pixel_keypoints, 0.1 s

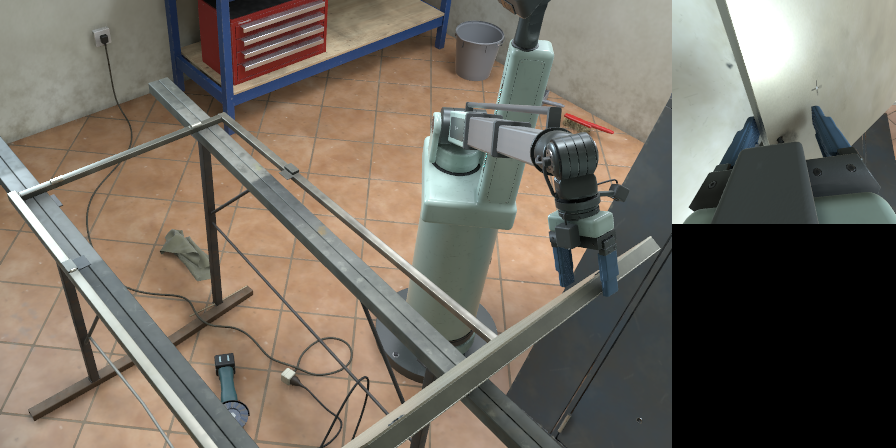R 419 97 1260, 21 94 28, -58 -11 81, 74. Camera 2320, 5 -74 -67

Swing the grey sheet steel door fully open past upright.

R741489501772598503728583499
